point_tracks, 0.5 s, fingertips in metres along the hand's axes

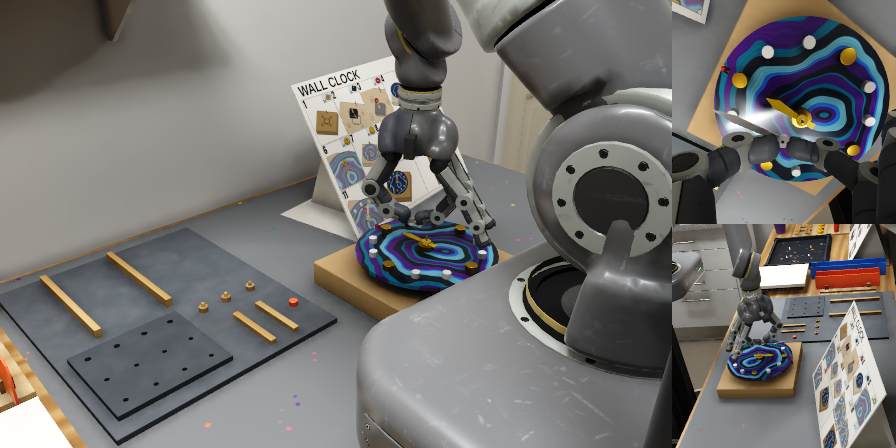R 117 -6 939, 1 89 45, 95 13 -27, 5, tips 0 -16 158, 30 108 170, 0 12 160, -30 107 170. Base. Camera 529, -1 -90 -44
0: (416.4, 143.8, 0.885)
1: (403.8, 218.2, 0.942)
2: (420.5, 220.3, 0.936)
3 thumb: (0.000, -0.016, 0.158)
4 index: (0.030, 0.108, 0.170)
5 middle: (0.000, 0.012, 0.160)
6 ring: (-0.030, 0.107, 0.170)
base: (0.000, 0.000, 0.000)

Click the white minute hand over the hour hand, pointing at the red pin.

0: (432.9, 141.6, 0.886)
1: (421.6, 216.4, 0.942)
2: (434.8, 218.0, 0.937)
3 thumb: (0.000, -0.014, 0.156)
4 index: (0.030, 0.114, 0.165)
5 middle: (0.000, 0.009, 0.158)
